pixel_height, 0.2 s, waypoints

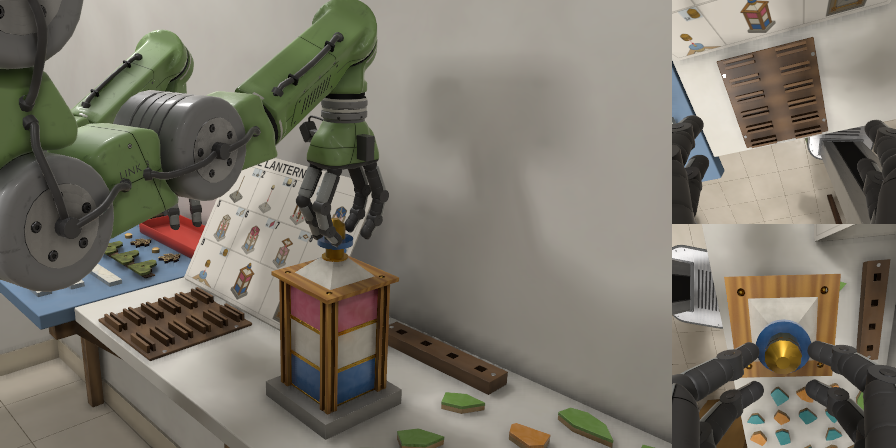R 12 289 887, 0 100 0, 77 0 63, 39, tips 19 -27 146, 18 27 146, -18 26 146, -18 -26 146. L -276 338 1139, 0 100 0, 46 0 -89, 126, tips 18 74 147, 18 -74 147, -18 -74 147, -18 74 147. Base. Camera 561, 0 30 95, 100 -1 0

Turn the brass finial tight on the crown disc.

R345226273500446500501t500500500i500500500m500500500r500500500 L173208224500500500500 B500500500
